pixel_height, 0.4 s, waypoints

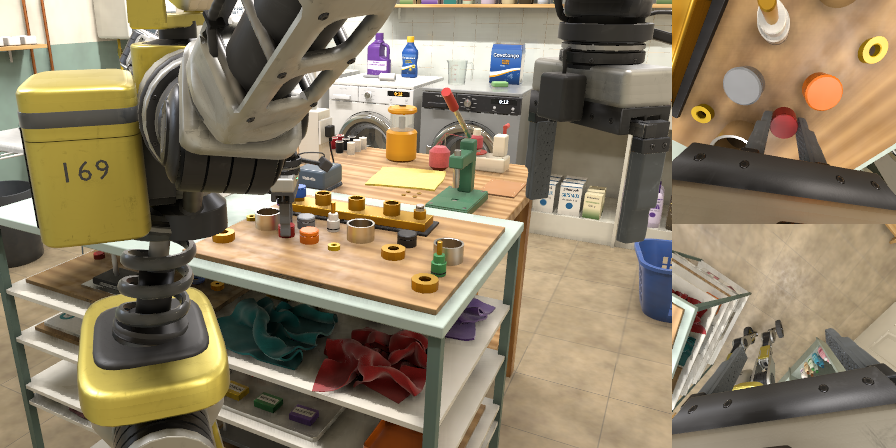R 213 168 511, 0 100 0, 33 0 -95, 110. L -106 450 1224, 0 100 0, -3 0 -100, 34. Base. Camera 482, 0 34 94, 100 0 0

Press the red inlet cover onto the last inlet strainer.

L291203082500500500490 B500500500
